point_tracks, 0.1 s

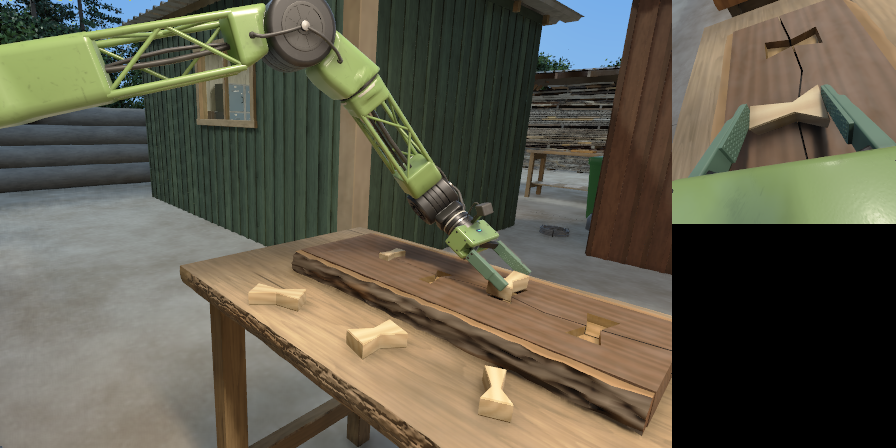R 357 109 815, 56 68 -47, -74 15 -66, 93. Base. Camera 1245, 3 -97 -25
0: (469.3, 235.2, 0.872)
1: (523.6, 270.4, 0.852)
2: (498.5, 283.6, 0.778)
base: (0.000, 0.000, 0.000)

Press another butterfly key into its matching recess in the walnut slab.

0: (469.0, 237.9, 0.873)
1: (522.3, 273.6, 0.850)
2: (499.3, 285.8, 0.782)
